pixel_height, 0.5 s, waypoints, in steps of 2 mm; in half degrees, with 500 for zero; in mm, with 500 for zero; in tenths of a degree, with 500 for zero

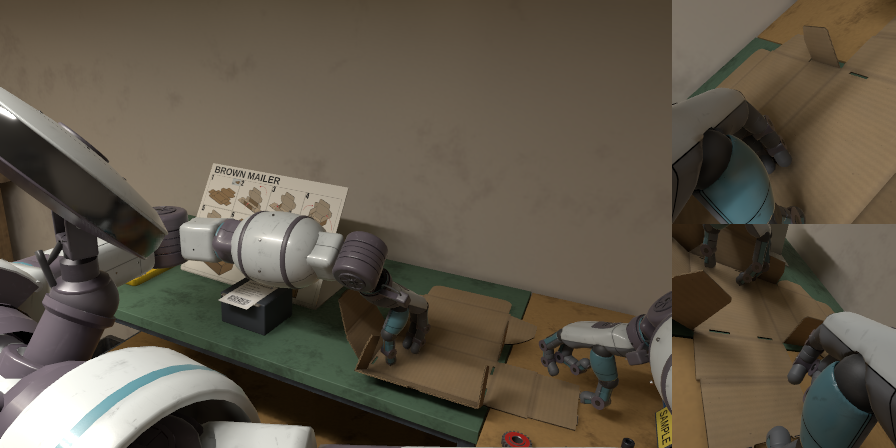R 438 593 817, -9 99 12, -48 -15 87, 32, tips 23 22 137, 24 95 139, 8 54 93. L 155 608 943, 1 100 0, -70 1 -71, 47, tips 21 -23 152, 30 -89 154, 6 -93 154. Base. Camera 1470, 1 34 94, 100 -3 0

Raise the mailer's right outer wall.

R567396427499500500499t500500500i500500500m500500501 L401357422501500501501t501500501i500498501m500501501 B500500500
